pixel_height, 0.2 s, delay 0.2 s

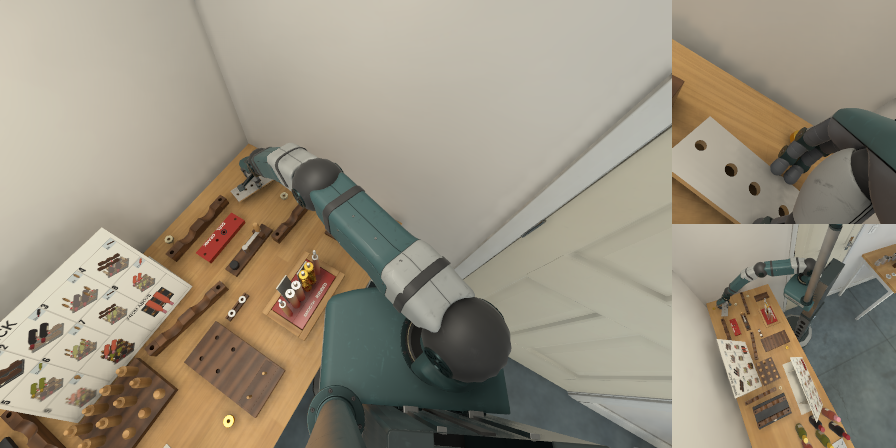R -291 890 614, 0 100 0, -62 0 78, 41, tips 14 19 124, 23 73 125, 6 76 125. Base. Head 4 64. Camera 929, 0 90 44, 100 0 0

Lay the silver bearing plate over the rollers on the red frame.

R251179059500499500485t503527492i499488497m499486495 B500500500
